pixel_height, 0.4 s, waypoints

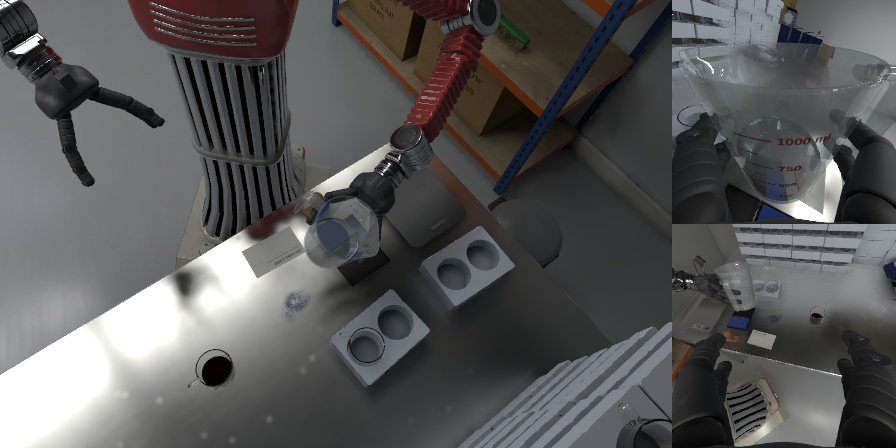R -317 728 491, 60 66 -45, -63 5 -77, 126, tips 18 -74 147, 18 74 147, -18 74 147, -18 -74 147. L 49 911 424, -63 26 -73, -78 -28 57, 111, tips 18 59 147, 18 -68 148, -18 -62 147, -18 57 147. Camera 1098, 5 89 44, 100 -5 0

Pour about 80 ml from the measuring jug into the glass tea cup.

R120147371 L294252185501534501485t500475501i500538504m500540500r500461498
